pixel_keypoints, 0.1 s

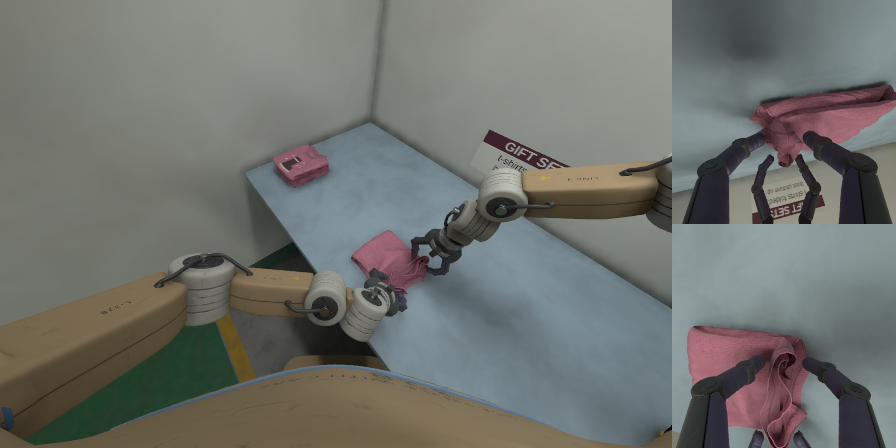R 251 108 648, -10 49 87, 60 72 -34, 42, tips 0 -30 146, 0 29 147. L 150 168 603, 44 5 90, -61 -72 34, 42, tips 0 30 146, 0 -29 146. Base. Head 0 52. Camera 624, 0 -61 -79

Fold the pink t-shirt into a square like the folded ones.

R606529500t500500500i500500500 L543608500547579498561604502i500500500 B497497500
